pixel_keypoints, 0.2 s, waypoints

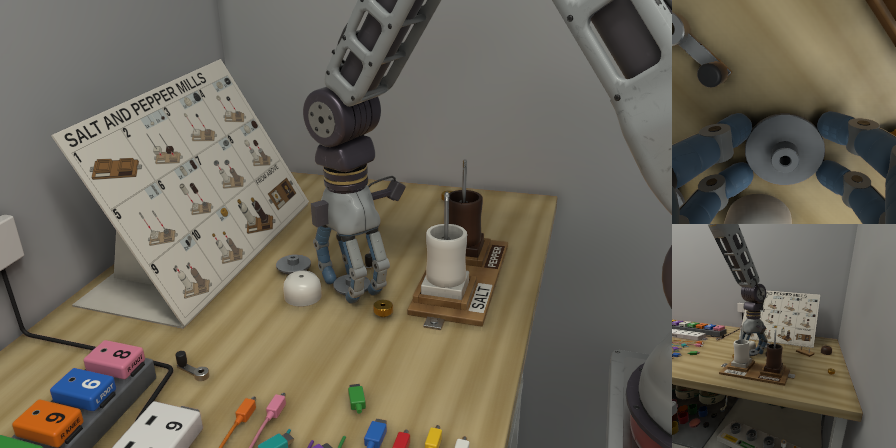R 23 81 996, 6 90 44, 49 35 -80, 42, tips 19 -28 147, 18 30 147, -18 30 147, -18 -30 146. Base. Camera 1376, -6 -90 -44

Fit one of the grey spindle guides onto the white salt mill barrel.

R510471500505571498525596503t500501500i500496500m500497500r500503500
